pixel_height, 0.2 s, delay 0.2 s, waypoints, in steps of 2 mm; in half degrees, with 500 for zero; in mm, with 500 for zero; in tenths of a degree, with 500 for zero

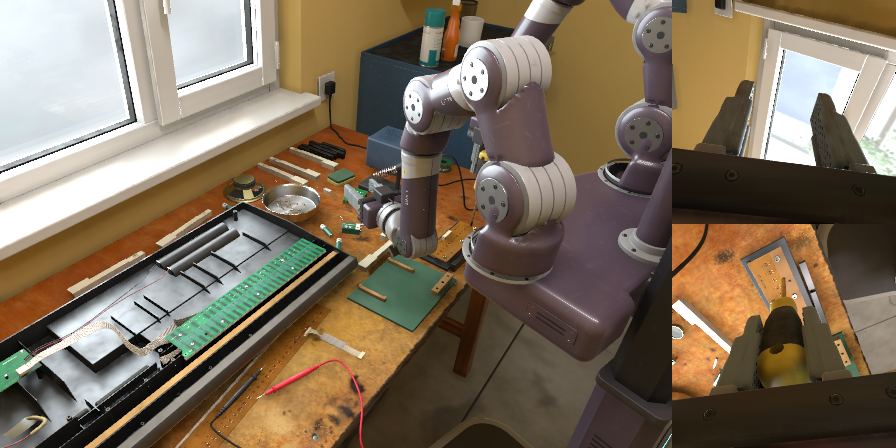R 358 597 1091, -1 100 -1, 59 0 -81, 32. L 77 620 1031, -43 6 90, -90 0 -44, 50. Base. Camera 1553, 2 57 82, 100 -4 0

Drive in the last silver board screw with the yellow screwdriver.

R487166478501418500468 L360189466500501500500 B500500500
